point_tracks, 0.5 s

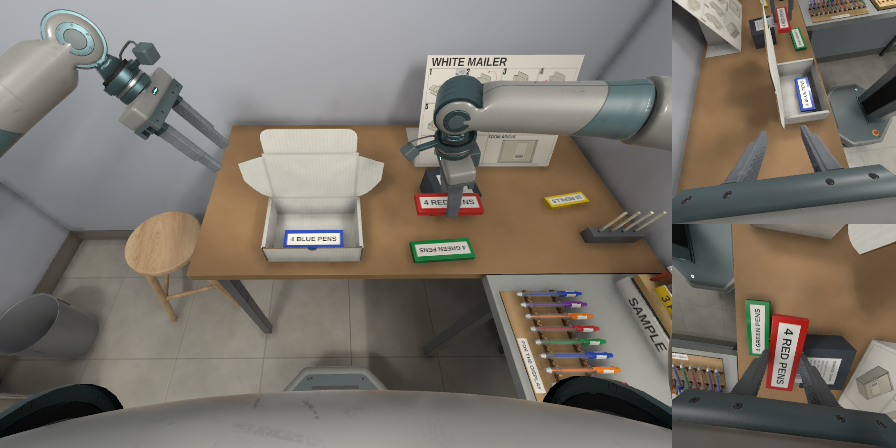R 265 -53 664, 26 53 81, -1 -83 55, 54. L -253 -151 605, 53 47 71, 0 83 -56, 61. Base. Head -1 56. Camera 1419, 0 -56 -83
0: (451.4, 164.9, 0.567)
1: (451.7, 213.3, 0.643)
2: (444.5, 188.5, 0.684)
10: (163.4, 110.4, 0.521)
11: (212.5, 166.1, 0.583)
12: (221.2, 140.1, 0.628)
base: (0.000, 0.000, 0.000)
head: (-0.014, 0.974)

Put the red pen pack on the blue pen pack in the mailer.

0: (380.0, 185.6, 0.536)
1: (388.7, 232.3, 0.615)
2: (385.5, 208.7, 0.651)
10: (163.3, 110.3, 0.521)
11: (212.5, 166.0, 0.583)
12: (221.1, 140.0, 0.628)
